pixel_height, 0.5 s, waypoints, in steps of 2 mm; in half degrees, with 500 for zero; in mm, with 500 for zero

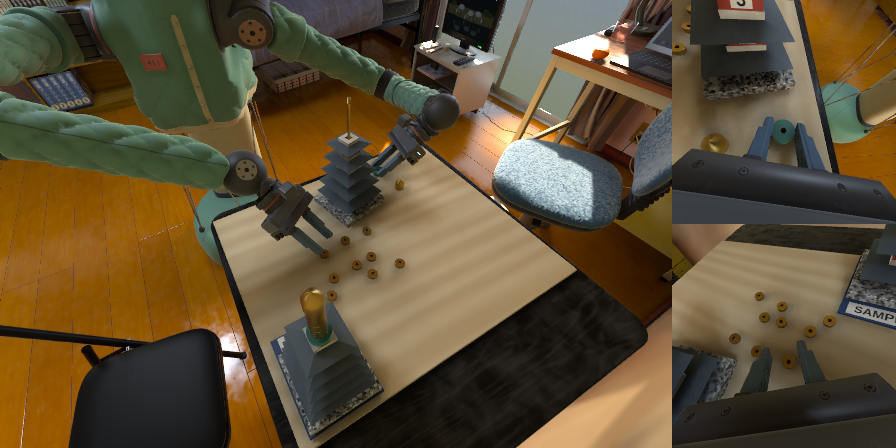R -49 516 381, 68 67 -30, -41 0 -91, 35. L 101 552 656, -72 67 -20, -27 0 96, 30. Camera 1319, -3 77 64, 100 4 0

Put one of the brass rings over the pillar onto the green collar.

R321240401 L372116476500500500496
